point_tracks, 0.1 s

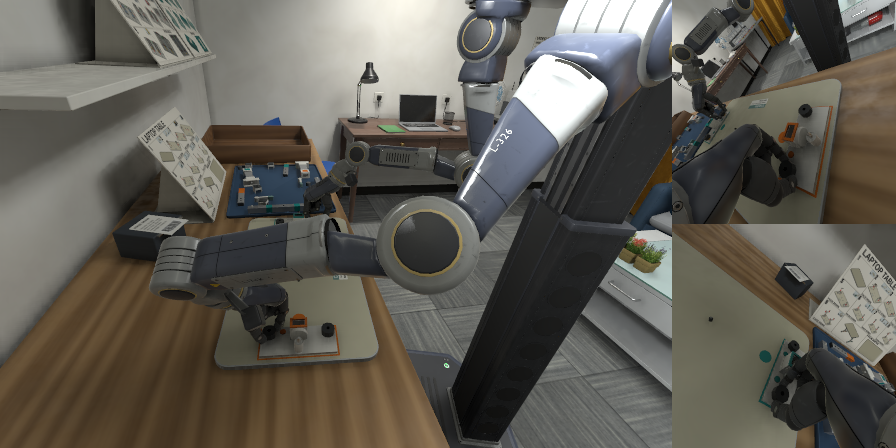R -59 -11 932, -5 86 50, -100 -1 -7, 10, tips 15 29 124, 15 64 126, 7 45 63, -10 42 57, -22 42 51. L -125 199 569, -6 86 51, -63 36 -69, 9, tips 17 -30 124, 16 -64 125, 7 -45 62, -11 -43 56, -22 -42 51. Base. Camera 1298, 5 -86 -51
0: (316.3, 182.8, 0.871)
1: (320.5, 219.4, 0.933)
2: (310.6, 219.2, 0.931)
3: (0.015, 0.029, 0.124)
4: (0.015, 0.064, 0.126)
5: (0.007, 0.045, 0.063)
6: (-0.010, 0.042, 0.057)
7: (-0.022, 0.042, 0.051)
10: (264.1, 281.0, 0.508)
11: (261.7, 334.9, 0.559)
12: (274.0, 325.4, 0.579)
13: (0.017, -0.030, 0.124)
14: (0.016, -0.064, 0.125)
15: (0.007, -0.045, 0.062)
16: (-0.011, -0.043, 0.056)
17: (-0.022, -0.042, 0.051)
base: (0.000, 0.000, 0.000)

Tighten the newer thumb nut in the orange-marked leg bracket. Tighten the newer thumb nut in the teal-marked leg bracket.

0: (316.2, 183.1, 0.871)
1: (320.1, 219.7, 0.933)
2: (310.6, 219.4, 0.931)
3: (0.014, 0.029, 0.124)
4: (0.015, 0.065, 0.126)
5: (0.007, 0.045, 0.064)
6: (-0.010, 0.042, 0.056)
10: (263.3, 281.3, 0.508)
11: (262.7, 333.5, 0.563)
12: (272.1, 328.0, 0.574)
13: (0.018, -0.030, 0.124)
14: (0.015, -0.064, 0.125)
15: (0.007, -0.044, 0.063)
17: (-0.022, -0.041, 0.051)
